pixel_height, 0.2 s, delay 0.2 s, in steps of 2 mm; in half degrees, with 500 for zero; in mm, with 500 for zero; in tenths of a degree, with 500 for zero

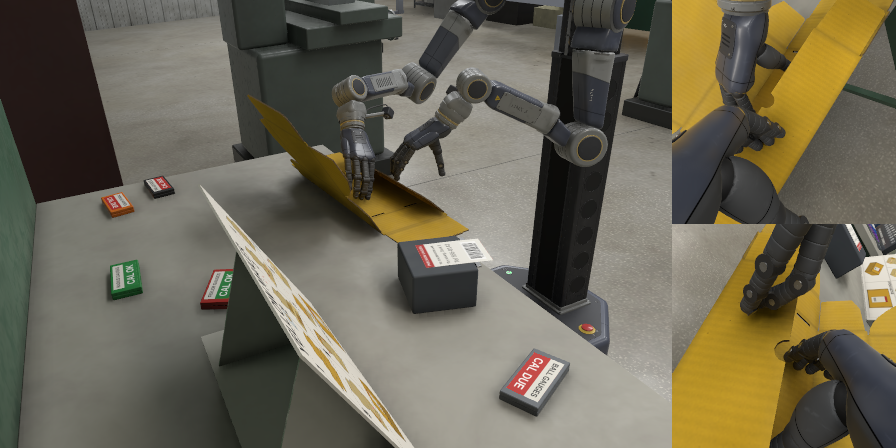R 19 565 1282, -20 98 -9, 32 -2 -95, 96, tips 13 -10 124, 20 102 125, 4 100 125, -12 102 122, -28 99 105. L 167 532 1273, -2 100 -1, 100 2 -1, 93, tips 15 7 124, 21 -101 126, 4 -101 125, -12 -102 122, -28 -101 104. Base. Camera 1380, -3 46 89, 100 6 0

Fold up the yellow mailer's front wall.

R357192399500499499485t502507502i501496501m500500500l500501499 L421172422501506507499t500500500i500500500m500501500r499493499l499499500 B500500500
